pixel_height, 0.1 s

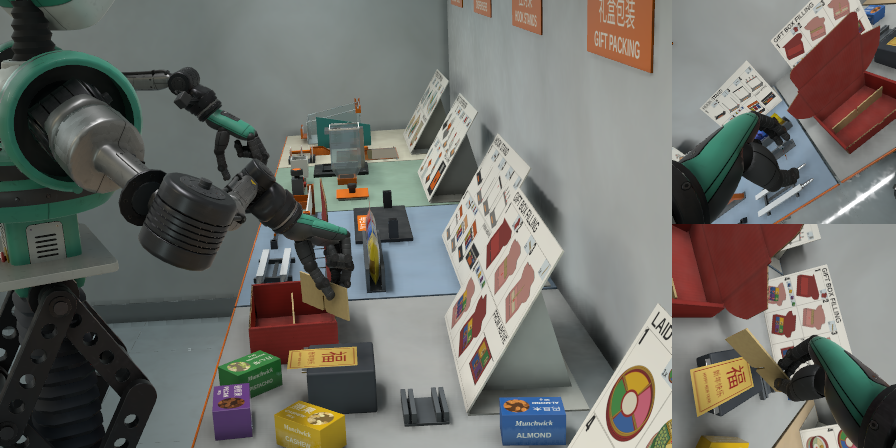R -36 502 1429, 23 94 -26, 77 -1 64, 0, tips 15 39 125, 24 54 125, 7 53 125, -10 41 59, -21 40 54. L -224 404 1915, 0 100 -1, -100 0 8, 45, tips 15 -17 125, 24 -77 126, 7 -77 126, -10 -41 66, -21 -39 59. Base. Camera 697, -2 26 96, 100 6 0

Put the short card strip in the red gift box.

R309282195501474501500t500507498i499498500m499495498r500500500l500500501 L240172293500500500499t500500500r500500500l500500500 B500500500
